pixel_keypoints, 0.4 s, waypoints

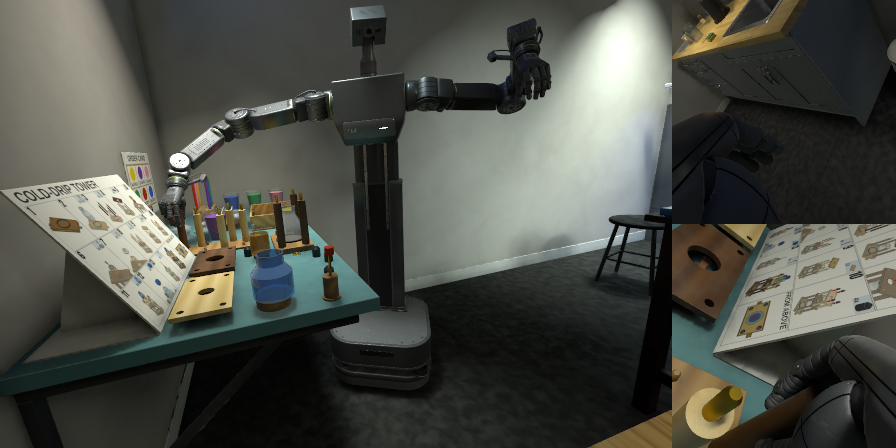R -509 -5 990, 7 97 24, 1 24 -97, 20, tips 12 21 105, 20 53 106, 6 54 106, -8 34 55, -18 33 50. L 502 -335 808, 7 97 24, 22 -25 94, 81, tips 13 10 103, 18 -89 104, 3 -90 105, -11 -90 102, -24 -88 86. Base. Camera 1032, -7 -97 -24

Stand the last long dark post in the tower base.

R337438498345492490342495507t501513496i499493498m499495497r500500497l501500498 L690237500 B500500500
